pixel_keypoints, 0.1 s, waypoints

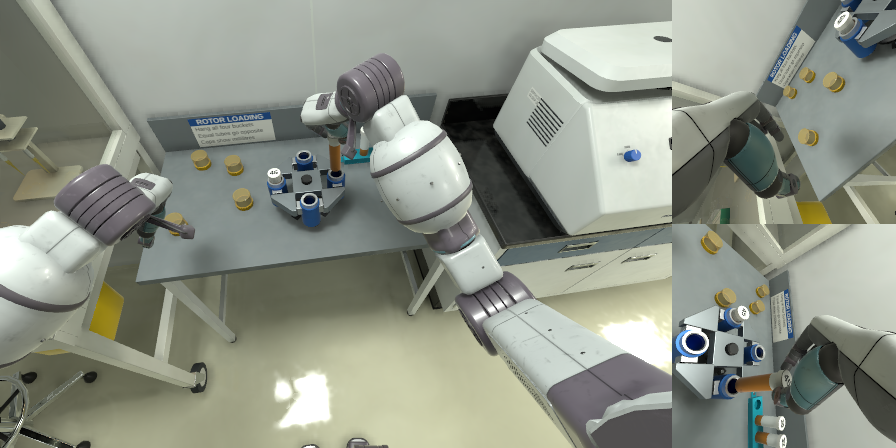R -7 -212 735, 22 13 97, -88 -39 26, 14, tips 22 34 153, 23 82 154, 9 55 79. L -383 -1 645, -42 52 74, 6 83 -55, 41, tips 21 -16 153, 21 -100 155, 8 -55 93. Base. Camera 1500, 0 -56 -83

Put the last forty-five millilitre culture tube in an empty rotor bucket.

R484335508501373509494369504t502515496i502485496m500499501 L317446501315514503322482498t500500501i500501500m500500500 B500500500
